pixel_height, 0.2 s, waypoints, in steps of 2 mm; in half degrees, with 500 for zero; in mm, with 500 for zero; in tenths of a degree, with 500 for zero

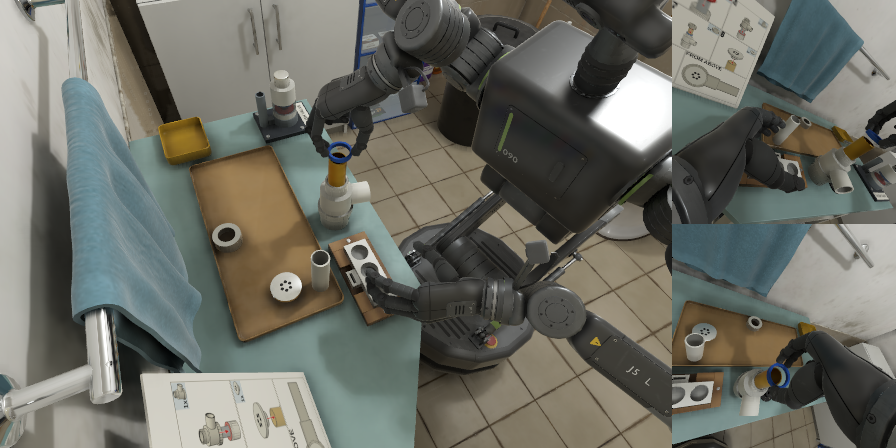R 20 427 448, 0 100 1, -99 0 11, 35, tips 15 19 124, 24 69 126, 7 70 126, -10 41 59, -22 40 54. L 117 518 285, -54 34 77, 82 0 57, 85, tips 15 3 124, 21 -96 126, 4 -97 126, -13 -97 122, -28 -97 106. Base. Camera 1392, 3 82 57, 100 -4 0

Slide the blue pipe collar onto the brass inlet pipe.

R337149480498500502486t501507499i499496499m500497500r500500501l500500500 L396262437500500500500t500501500i500499500m500500500r500500500l500500500 B500500500
